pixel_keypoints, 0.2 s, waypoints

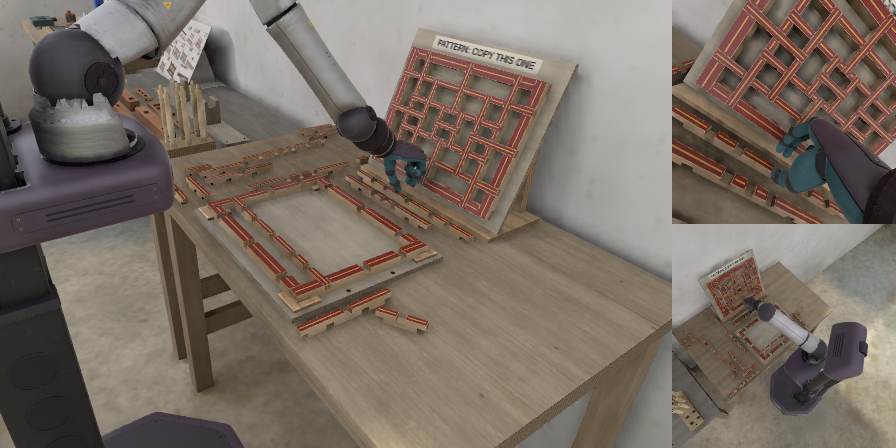R 157 -94 1167, 16 78 60, 81 -45 37, 22, tips 15 28 125, 23 65 126, 7 65 126, -10 40 66, -22 39 60. Base. Camera 1377, 3 -86 -50

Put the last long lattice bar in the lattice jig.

R564370503560445502576432504t500500500i500500500m500500500r500499499l500500499 B500500500
